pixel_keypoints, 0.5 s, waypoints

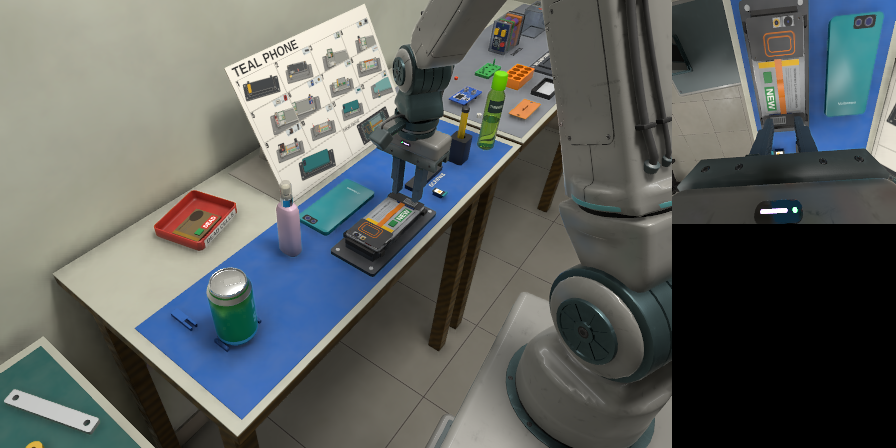R 124 -59 907, -1 75 67, -78 -42 46, 29. Base. Camera 1359, 0 -75 -67

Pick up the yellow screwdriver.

R580321465585425467560408468 B500500500
